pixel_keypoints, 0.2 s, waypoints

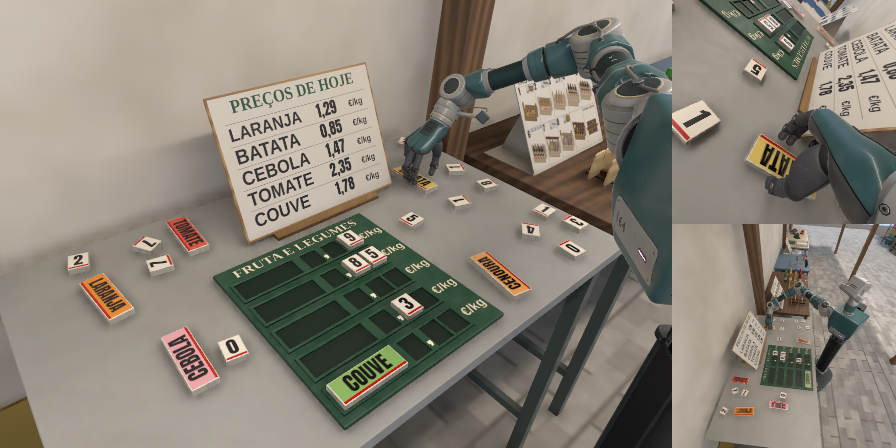R 223 -128 1273, -3 82 57, -80 33 -51, 53, tips 15 12 124, 24 81 125, 6 81 125, -10 40 66, -21 39 59. Base. Camera 1536, 3 -82 -58

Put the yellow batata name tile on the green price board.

R590368507592426505574436508t500504500i500496500m500496500r500499500l500499500 B500500500
